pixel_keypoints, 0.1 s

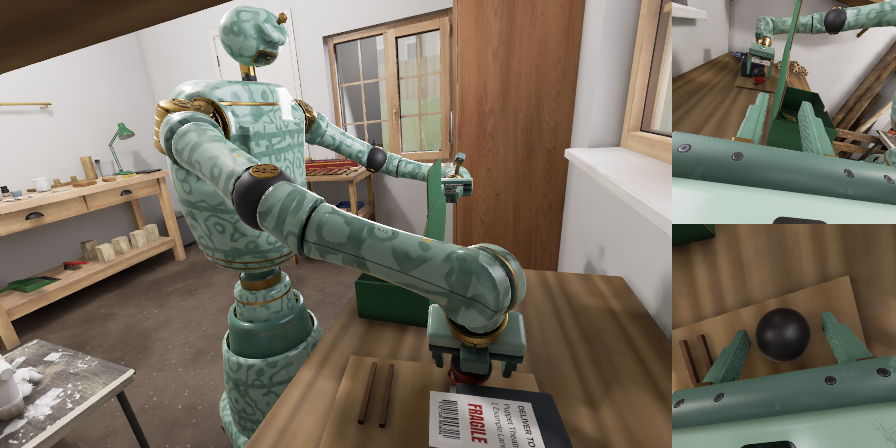R 203 207 495, 25 69 68, 93 1 -36, 81. L 311 -81 917, -40 32 -86, -91 -4 41, 35. Base. Camera 427, -11 -95 -30

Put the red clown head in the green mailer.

R636647501609700490660710512 L615441500 B500500500
